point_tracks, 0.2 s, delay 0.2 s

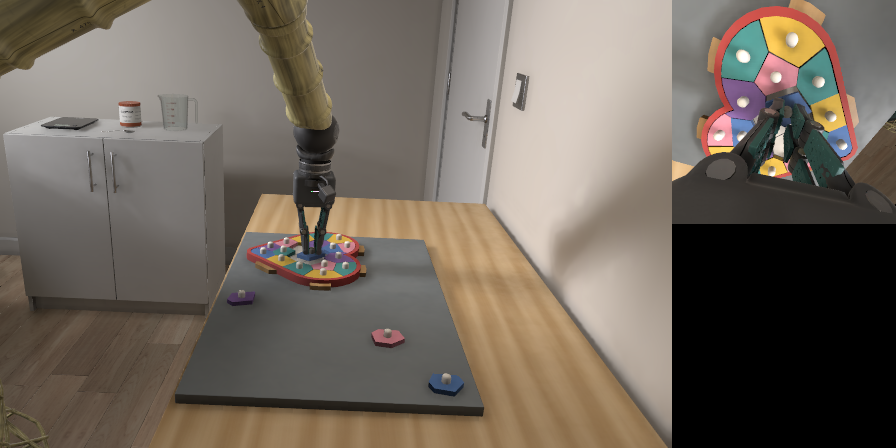R -49 38 1235, -5 94 33, -99 -1 -12, 12. Base. Camera 1310, 4 -94 -33
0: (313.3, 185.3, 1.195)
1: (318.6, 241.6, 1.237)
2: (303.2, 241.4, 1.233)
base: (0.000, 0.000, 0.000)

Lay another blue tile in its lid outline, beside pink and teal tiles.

0: (313.9, 187.7, 1.195)
1: (316.4, 243.9, 1.236)
2: (306.7, 243.8, 1.234)
